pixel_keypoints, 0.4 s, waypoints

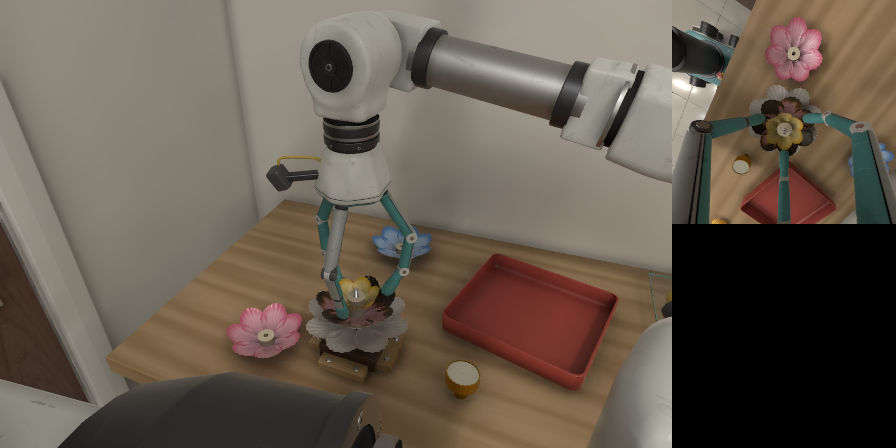R 25 86 602, 4 85 52, 41 -49 77, 67, tips 0 -40 199, 34 20 199, -34 20 199. Camera 487, -4 -85 -52

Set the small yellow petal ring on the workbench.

R516478500507625508529573493t500506500i494496500m506496500
